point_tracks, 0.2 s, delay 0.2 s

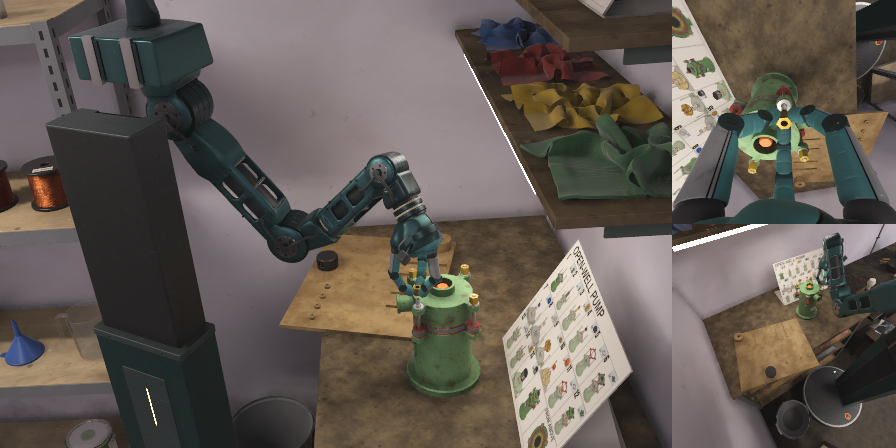R 160 125 1383, 8 88 46, -64 -31 70, 11, tips 0 -13 152, 12 7 152, -12 7 152. Base. Camera 1041, -8 -88 -47
0: (415.1, 233.1, 1.328)
1: (422.4, 289.7, 1.372)
2: (411.0, 283.8, 1.394)
3: (0.000, -0.013, 0.152)
4: (0.012, 0.007, 0.152)
5: (-0.012, 0.007, 0.152)
base: (0.000, 0.000, 0.000)

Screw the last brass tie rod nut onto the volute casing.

0: (415.1, 237.1, 1.332)
1: (420.4, 292.4, 1.381)
2: (413.1, 288.5, 1.395)
3: (0.000, -0.004, 0.147)
4: (-0.001, 0.000, 0.144)
5: (0.000, 0.000, 0.144)
